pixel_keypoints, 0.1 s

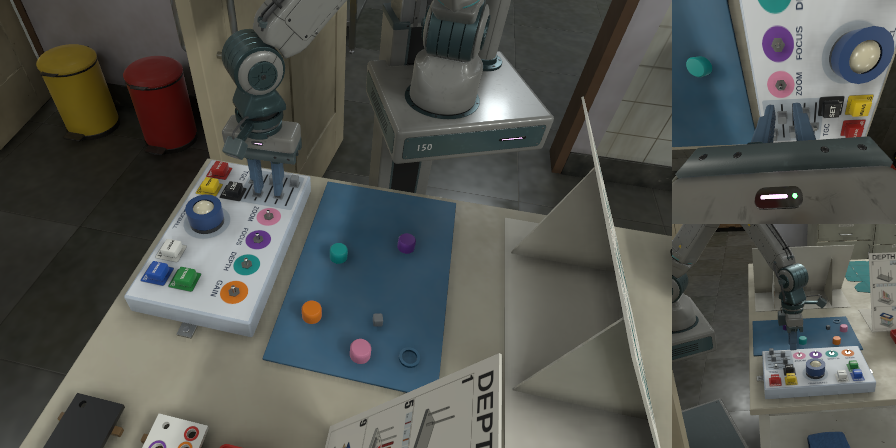R -113 -64 825, -1 68 73, -98 -15 13, 23. Camera 645, 1 -68 -73

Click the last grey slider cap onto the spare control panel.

R446377460465468465436464464
